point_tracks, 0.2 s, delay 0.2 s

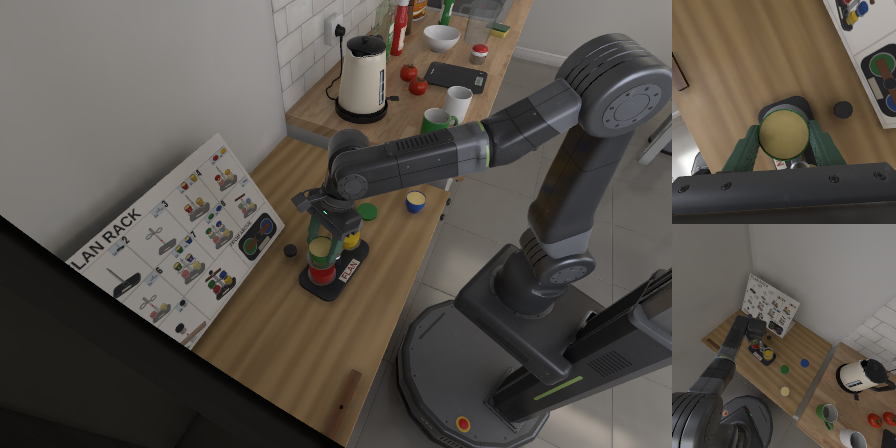R -30 50 736, -24 75 61, -67 -59 46, 54. Camera 757, 2 -62 -78
0: (334.5, 201.8, 0.662)
1: (332.3, 257.2, 0.719)
2: (309.9, 235.7, 0.753)

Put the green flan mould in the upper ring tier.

0: (334.9, 207.6, 0.677)
1: (334.5, 263.6, 0.730)
2: (308.4, 238.3, 0.770)
